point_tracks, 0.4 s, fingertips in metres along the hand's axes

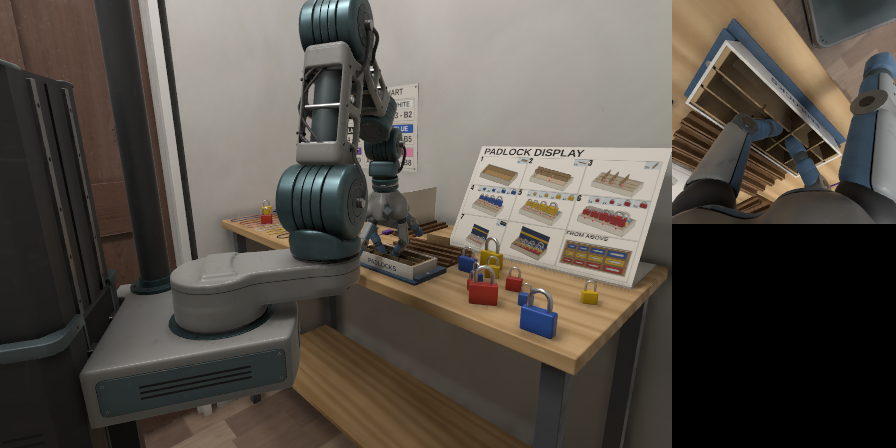R 126 68 923, 9 93 36, -65 -22 73, 12, tips 0 -15 157, 122 0 140, 0 15 157, -119 0 142. Base. Camera 1146, -4 -97 -24
0: (385.1, 204.4, 0.880)
1: (391.8, 253.1, 0.912)
2: (382.1, 249.4, 0.935)
3 thumb: (0.000, -0.015, 0.157)
4 index: (0.122, 0.000, 0.140)
5 middle: (0.000, 0.015, 0.157)
6 ring: (-0.119, 0.000, 0.142)
base: (0.000, 0.000, 0.000)

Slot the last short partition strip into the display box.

0: (385.1, 203.1, 0.879)
1: (391.9, 251.9, 0.911)
2: (382.1, 248.2, 0.934)
4 index: (0.124, 0.000, 0.138)
5 middle: (0.000, 0.016, 0.157)
6 ring: (-0.124, 0.000, 0.138)
